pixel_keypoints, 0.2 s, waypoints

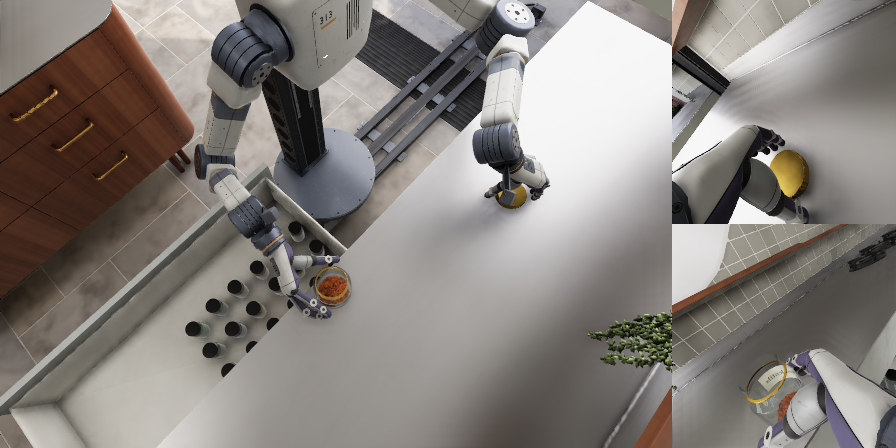R -13 131 799, 91 27 30, -17 93 -33, 96, tips 15 -12 123, 21 106 124, 4 106 125, -13 107 122, -28 104 102. L 418 -71 893, 4 34 94, -100 -1 5, 91, tips 15 6 124, 21 -100 126, 4 -100 125, -12 -101 122, -28 -100 105. Camera 1750, -4 -34 -94

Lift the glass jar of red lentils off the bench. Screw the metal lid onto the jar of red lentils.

R442571500500553501491633500t500503501i500497501m500497500r500497500l500498501 L696418503651455502696455503t500498500i500502500m500502500r500503500l500500500
